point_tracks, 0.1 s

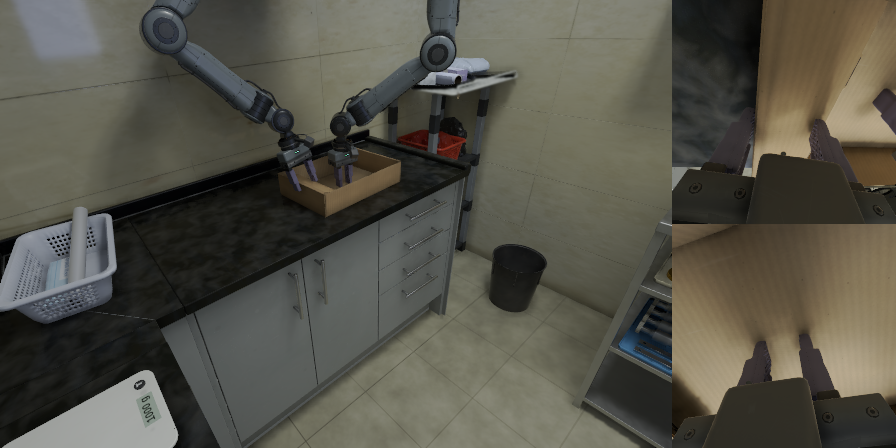R 29 -154 1280, 6 86 51, 80 -34 49, 33. L -100 -136 1151, 32 85 42, 72 -51 47, 60. Base. Camera 1338, -6 -86 -51
0: (341.3, 148.8, 1.219)
1: (337.2, 182.7, 1.267)
2: (348.6, 178.6, 1.293)
10: (290.5, 147.1, 1.101)
11: (313.6, 176.1, 1.170)
12: (294.8, 187.2, 1.132)
base: (0.000, 0.000, 0.000)

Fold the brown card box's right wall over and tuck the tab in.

0: (341.5, 151.0, 1.223)
1: (337.3, 184.7, 1.271)
2: (348.7, 180.6, 1.297)
10: (292.3, 148.9, 1.120)
11: (311.9, 180.9, 1.174)
12: (295.8, 188.1, 1.138)
